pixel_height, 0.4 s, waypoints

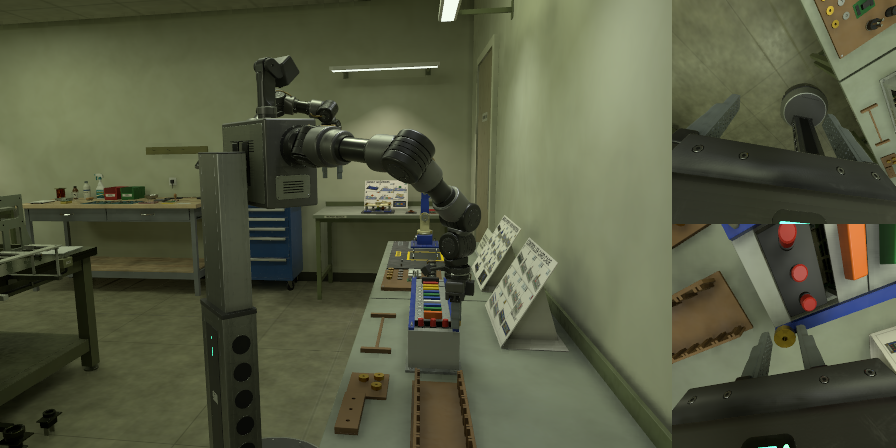R 310 465 1322, 0 100 0, 32 0 95, 34. L -19 127 2283, 0 100 0, 54 0 -84, 110. Base. Camera 605, 0 15 99, 100 2 0

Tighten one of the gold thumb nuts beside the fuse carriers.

R455320140500393500500 L331175478 B500500500
